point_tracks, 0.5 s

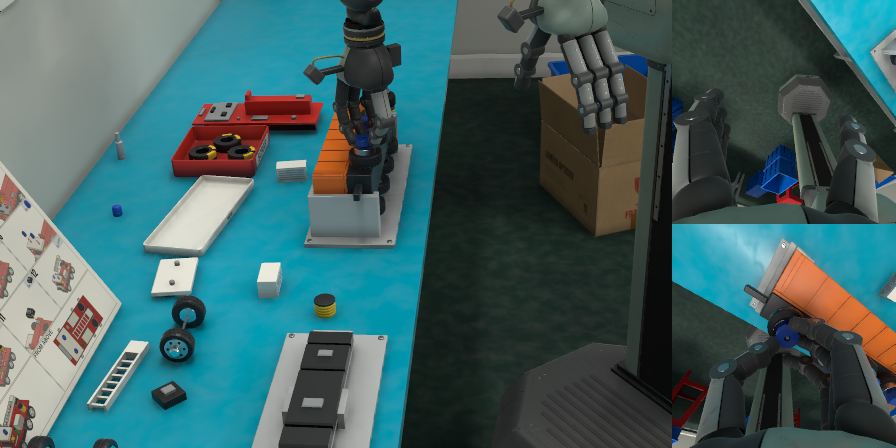R 51 -134 1572, 7 87 48, -49 -39 78, 17, tips 0 -14 142, 23 14 144, 0 21 146, -23 4 141. L 271 -153 1245, 7 87 49, -49 -40 78, 126, tips 0 76 145, 23 -74 147, 0 -74 147, -23 -74 147. Base. Camera 808, -7 -87 -49
0: (364.6, 58.8, 1.514)
1: (375.1, 138.2, 1.558)
2: (362.4, 130.2, 1.587)
3: (0.000, -0.014, 0.142)
4: (0.023, 0.014, 0.144)
5: (0.000, 0.021, 0.146)
6: (-0.023, 0.004, 0.141)
10: (564.7, -2.6, 1.187)
11: (522.8, 77.7, 1.302)
12: (603.0, 114.3, 1.188)
13: (0.000, 0.076, 0.145)
14: (0.023, -0.074, 0.147)
15: (0.000, -0.074, 0.147)
16: (-0.023, -0.074, 0.147)
base: (0.000, 0.000, 0.000)

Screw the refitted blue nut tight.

0: (363.0, 59.0, 1.511)
1: (366.5, 137.6, 1.559)
2: (368.7, 131.7, 1.578)
3: (0.000, 0.011, 0.129)
4: (0.023, -0.001, 0.139)
5: (0.000, -0.003, 0.137)
6: (-0.023, 0.002, 0.141)
10: (564.2, -2.7, 1.187)
11: (522.4, 77.7, 1.302)
12: (602.6, 114.2, 1.189)
